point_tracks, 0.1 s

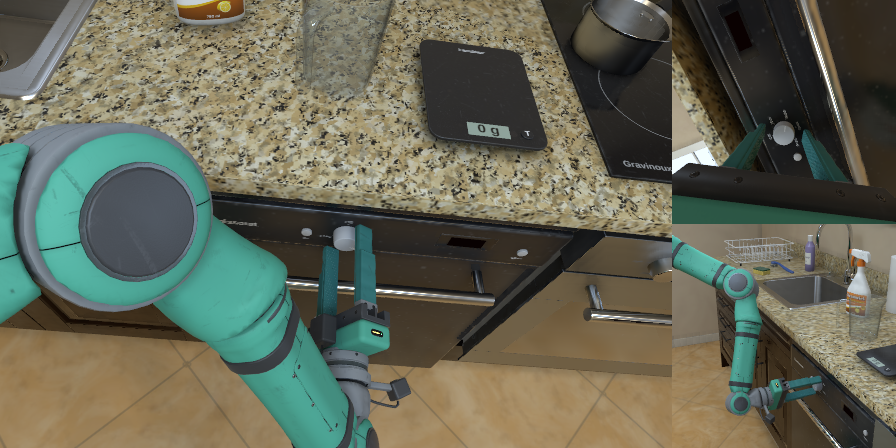R 16 32 664, 4 -83 55, -60 42 68, 68. Camera 1342, 12 -55 -83
0: (343.4, 321.9, 0.597)
1: (364.6, 232.7, 0.634)
2: (328.1, 255.8, 0.693)

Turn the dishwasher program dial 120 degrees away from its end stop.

0: (341.9, 340.6, 0.583)
1: (363.7, 248.3, 0.620)
2: (326.6, 270.5, 0.679)
